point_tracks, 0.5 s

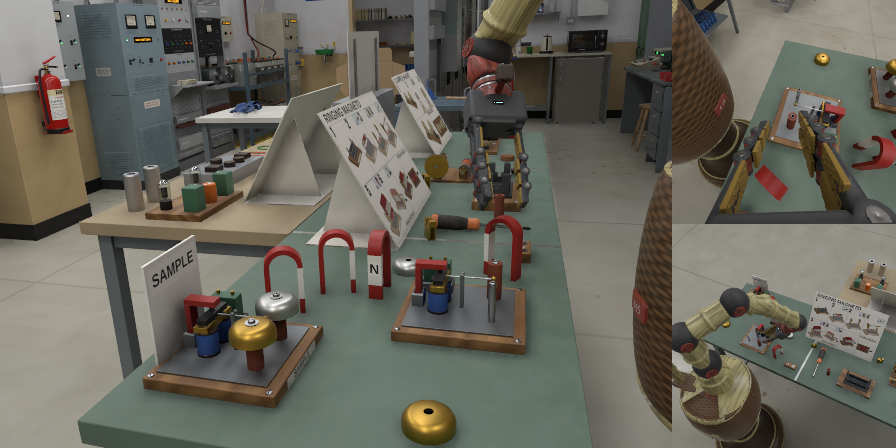R 254 -47 888, -3 89 -45, -100 -3 0, 43. Base. Camera 400, -5 -95 -31
0: (495.0, 127.0, 0.942)
1: (523.1, 192.5, 0.888)
2: (481.9, 191.1, 0.888)
base: (0.000, 0.000, 0.000)

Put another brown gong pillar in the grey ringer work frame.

0: (469.9, 118.8, 1.006)
1: (515.0, 175.8, 0.994)
2: (493.2, 180.6, 0.955)
